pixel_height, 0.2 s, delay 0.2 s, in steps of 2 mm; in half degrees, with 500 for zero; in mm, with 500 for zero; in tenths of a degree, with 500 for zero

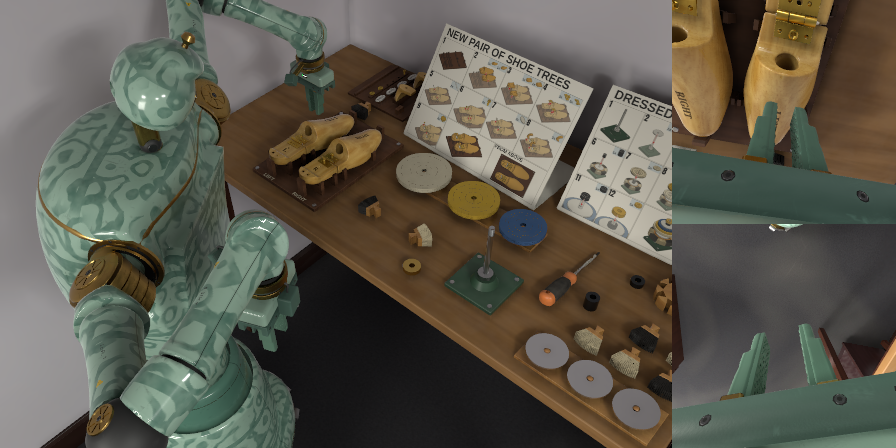R -146 864 629, 0 100 0, 34 0 94, 30. L -110 1010 1432, 2 100 1, -70 1 71, 15. Base. Camera 1982, -4 71 71, 100 6 0

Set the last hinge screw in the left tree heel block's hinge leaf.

R274332559 L340096473504499497500 B500500500
